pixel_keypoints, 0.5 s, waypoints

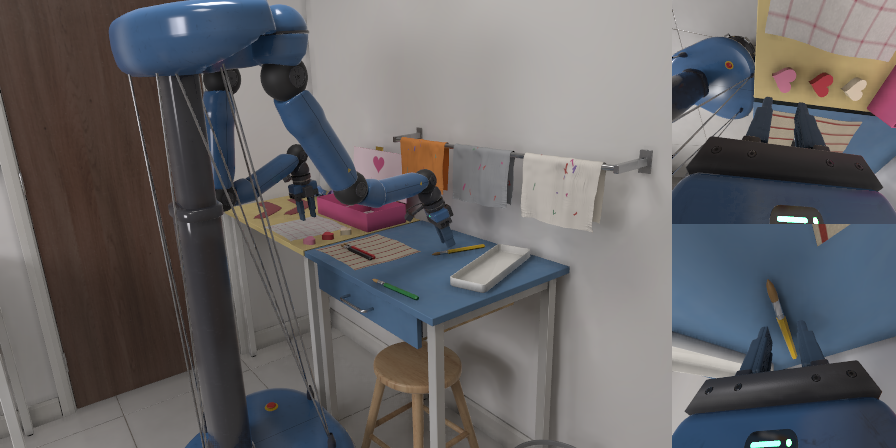R 368 55 1803, 39 86 34, -21 -27 94, 37. L -102 -32 1974, 15 94 32, 84 -29 45, 33. Base. Camera 1431, -7 -96 -29

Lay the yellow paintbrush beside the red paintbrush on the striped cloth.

R606487506621537507613529506 L465438500 B500500500
